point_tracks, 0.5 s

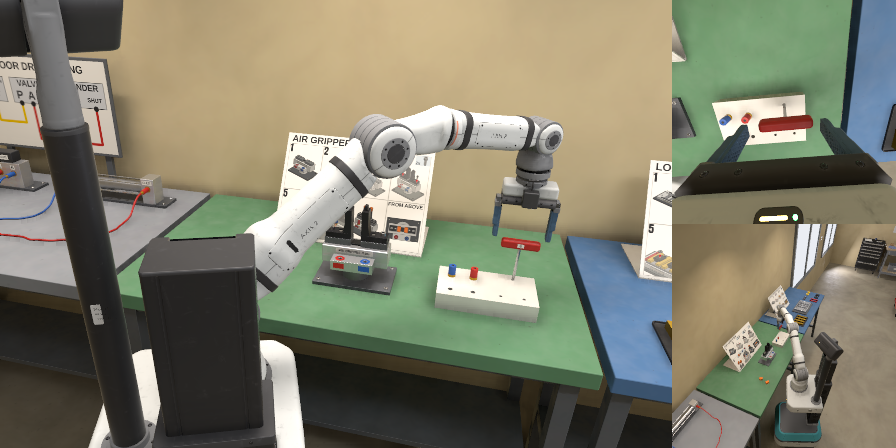R 416 20 1168, -2 90 43, 97 12 -21, 102. Base. Camera 678, 2 -90 -43
0: (530.1, 181.6, 1.117)
1: (492.3, 228.4, 1.182)
2: (549.3, 235.2, 1.155)
base: (0.000, 0.000, 0.000)

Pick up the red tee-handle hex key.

0: (527.4, 193.5, 1.130)
1: (490.2, 239.2, 1.194)
2: (546.5, 246.0, 1.169)
